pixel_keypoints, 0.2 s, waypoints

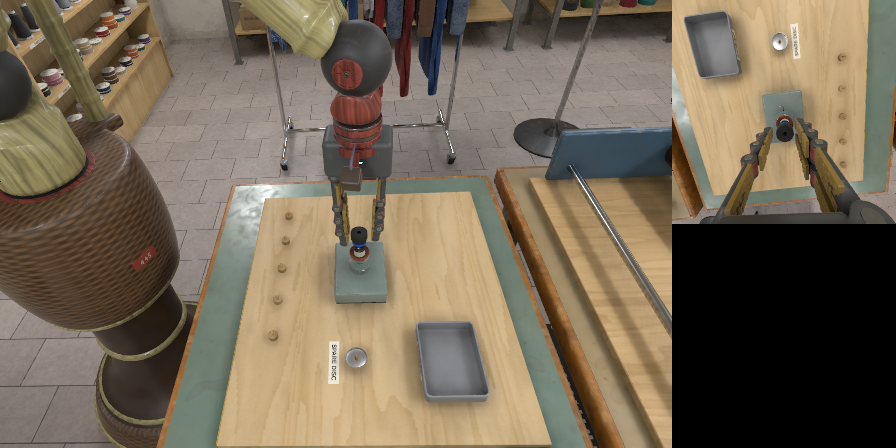R 39 7 677, 6 71 70, -99 -3 11, 37. Camera 623, -6 -70 -71

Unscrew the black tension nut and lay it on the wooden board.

R520417500537516487507496514
